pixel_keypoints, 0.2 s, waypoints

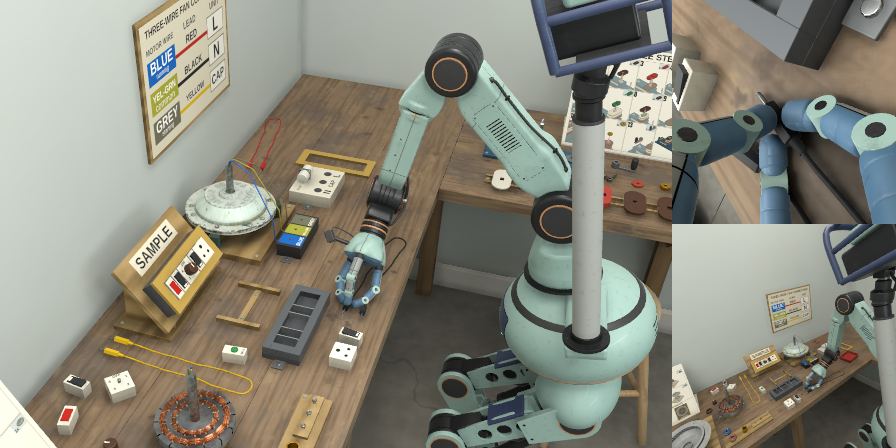R 30 164 1703, -33 91 -24, 23 32 92, 11, tips 0 -14 147, 13 0 144, -14 0 145. Base. Camera 1894, 3 -82 -57

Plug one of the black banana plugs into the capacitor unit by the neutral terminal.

R529538500511613504513616498t500508496i492503498m510503498
